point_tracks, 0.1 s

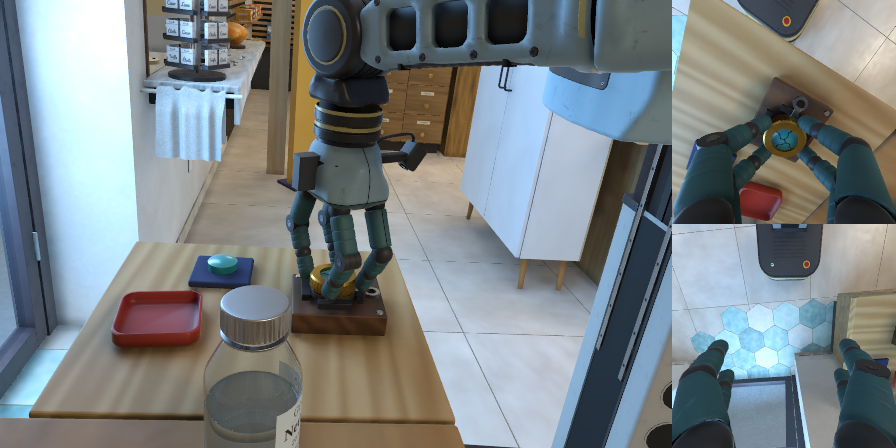R 28 -205 797, -8 92 39, -1 39 -92, 112, tips 19 -66 131, 19 66 131, -19 66 131, -19 -66 131. L -2 47 546, -8 92 38, 52 37 -77, 26, tips 19 22 130, 19 -20 130, -19 -21 131, -19 23 130. Base. Camera 299, 8 -92 -38
0: (362.8, -11.3, 0.750)
1: (353.6, 73.1, 0.857)
2: (355.9, 87.0, 0.736)
3: (0.019, -0.066, 0.131)
4: (0.019, 0.066, 0.131)
5: (-0.019, 0.066, 0.131)
6: (-0.019, -0.066, 0.131)
10: (344.1, 152.7, 0.500)
11: (346.0, 281.9, 0.529)
12: (321.3, 261.4, 0.564)
13: (0.019, 0.022, 0.130)
14: (0.019, -0.020, 0.130)
15: (-0.019, -0.021, 0.131)
16: (-0.019, 0.023, 0.130)
base: (0.000, 0.000, 0.000)

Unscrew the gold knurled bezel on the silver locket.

0: (362.8, -11.3, 0.750)
1: (353.5, 73.1, 0.857)
2: (355.8, 87.0, 0.736)
10: (344.3, 153.7, 0.500)
11: (347.1, 283.8, 0.527)
12: (320.9, 261.5, 0.565)
13: (0.019, 0.025, 0.130)
14: (0.019, -0.023, 0.130)
15: (-0.019, -0.024, 0.131)
16: (-0.019, 0.026, 0.130)
base: (0.000, 0.000, -0.001)
